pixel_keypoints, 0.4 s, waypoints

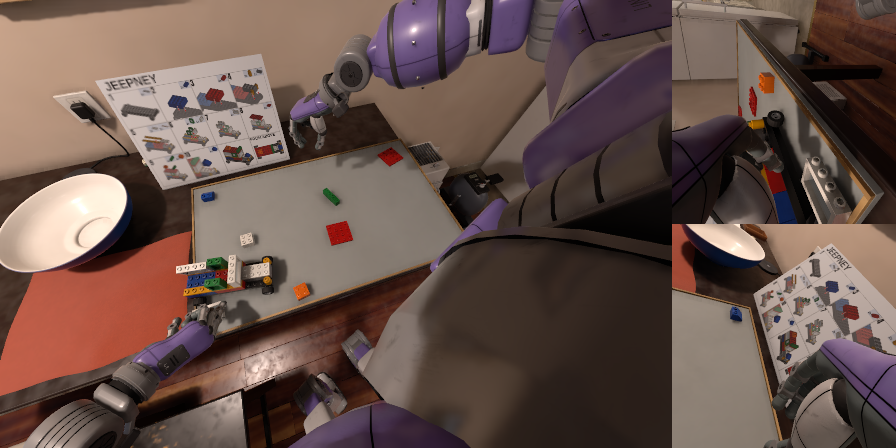R -68 -210 582, 0 49 87, -95 -28 15, 28, tips 15 25 124, 24 68 125, 6 68 125, -10 40 66. L -297 198 491, -33 -32 89, -93 29 -24, 53, tips 15 0 124, 15 -93 127, 6 -44 74, -10 -40 66. Base. Head -41 61. Camera 584, 0 -48 -87

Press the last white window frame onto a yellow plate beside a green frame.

R468311500481381501466376499t500500500i500500500m501500500r500500500 L358701560359641554382628541t500481501i500509501m500500497r500500498 B500500500
